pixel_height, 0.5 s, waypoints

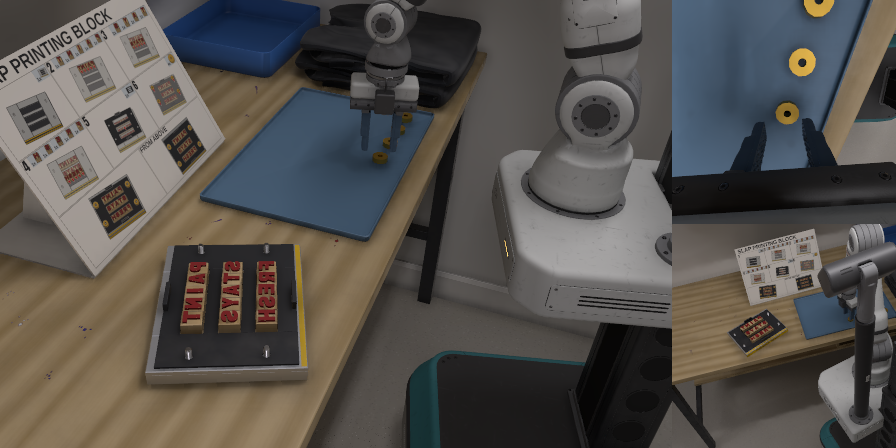R 105 607 1080, 0 100 0, 100 0 -3, 38. Camera 655, 3 59 81, 100 -5 0

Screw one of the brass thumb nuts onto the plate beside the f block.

R380146035500499500500
